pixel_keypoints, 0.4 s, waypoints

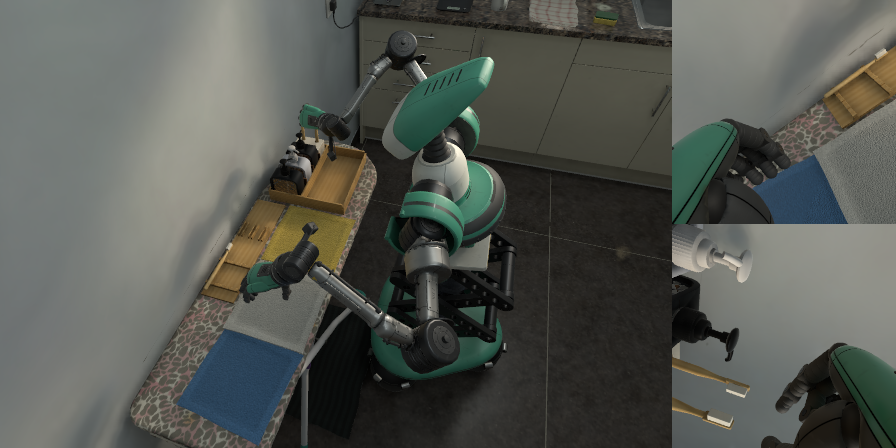R -81 -380 1517, 8 -45 89, -100 -8 5, 12, tips 15 27 124, 16 65 125, 6 43 74, -10 40 66, -21 39 60. L -157 163 1035, 4 64 77, 95 21 -22, 59, tips 15 -10 124, 21 -84 125, 4 -84 125, -12 -84 122, -28 -86 109. Base. Camera 1903, -5 -65 -76

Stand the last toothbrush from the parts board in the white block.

R468354448475352459468351458t500501500i500500500m500501501r500500500l500500500 L426557500450606499419593501t500499500i500501500m500500500r500500500l500500500 B500500500
